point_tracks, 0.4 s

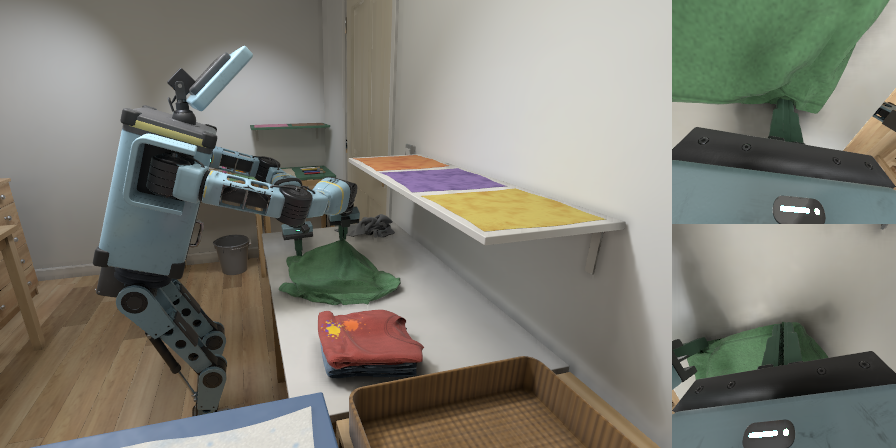R 26 47 1478, -3 80 60, 98 -9 17, 3. L -142 115 1467, 4 93 36, -97 12 -21, 0. Base. Camera 598, -1 -95 -33
0: (343.0, 209.9, 1.405)
1: (338.7, 235.5, 1.476)
2: (344.6, 234.9, 1.480)
10: (295.9, 223.8, 1.423)
11: (295.5, 253.2, 1.465)
12: (300.7, 252.5, 1.469)
base: (0.000, 0.000, 0.000)

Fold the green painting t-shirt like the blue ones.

0: (343.5, 206.4, 1.401)
1: (338.9, 232.3, 1.471)
2: (345.4, 231.7, 1.476)
10: (295.9, 225.3, 1.425)
11: (295.5, 254.5, 1.467)
12: (300.6, 253.8, 1.472)
